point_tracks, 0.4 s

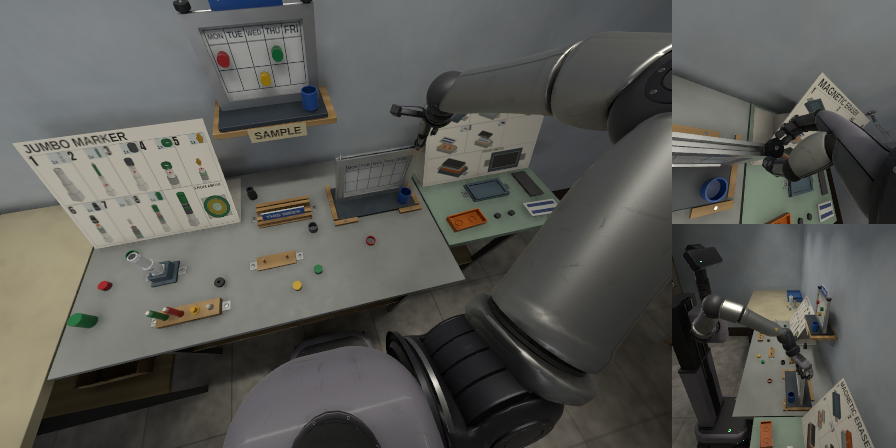R 228 -222 603, 0 52 85, 40 -78 48, 29, tips 14 19 104, 20 61 105, 6 60 105, -9 36 47. Base. Head -12 59. Camera 1410, 0 -52 -86
0: (437.0, 95.6, 0.501)
1: (417.7, 146.1, 0.591)
2: (421.7, 135.2, 0.615)
3: (0.014, 0.019, 0.104)
4: (0.020, 0.061, 0.105)
5: (0.006, 0.060, 0.105)
6: (-0.009, 0.036, 0.047)
base: (0.000, 0.000, 0.000)
head: (-0.206, 1.028)

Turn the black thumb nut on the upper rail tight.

0: (436.8, 95.9, 0.501)
1: (425.5, 146.1, 0.592)
2: (414.0, 135.2, 0.615)
3: (0.013, 0.018, 0.104)
5: (0.005, 0.060, 0.105)
6: (-0.008, 0.034, 0.054)
